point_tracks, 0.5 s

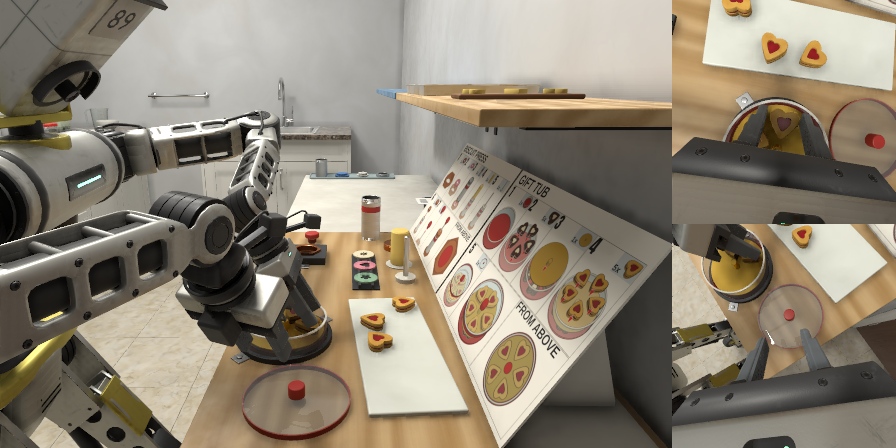R -89 147 560, 20 69 70, 92 11 -38, 45. L -43 149 785, 51 83 23, -4 29 -96, 46. Base. Camera 424, 0 -96 -29
0: (226.3, 285.3, 0.477)
1: (239.7, 338.2, 0.573)
2: (285.7, 349.6, 0.548)
10: (272.2, 253.1, 0.758)
11: (308.1, 319.8, 0.754)
12: (311.8, 301.5, 0.817)
base: (0.000, 0.000, 0.000)

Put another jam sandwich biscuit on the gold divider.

0: (226.2, 285.5, 0.477)
1: (239.7, 338.4, 0.573)
2: (285.6, 349.8, 0.548)
10: (347.6, 227.4, 0.795)
11: (366.1, 297.2, 0.797)
12: (360.1, 280.1, 0.866)
